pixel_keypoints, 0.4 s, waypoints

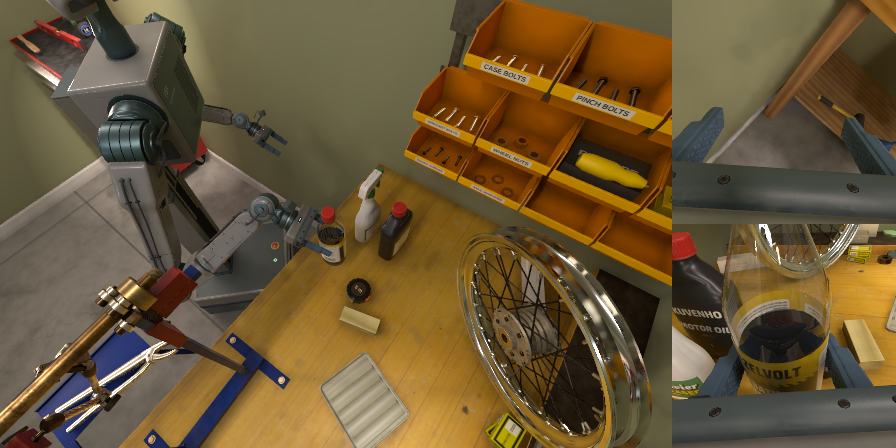R -10 47 901, 89 45 7, -37 80 -47, 68. L -253 -352 1485, 82 52 25, -14 60 -79, 110. Camera 1852, -6 -53 -85

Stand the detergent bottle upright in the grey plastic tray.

R477560407520597375499629388 L422362500441394500448377500
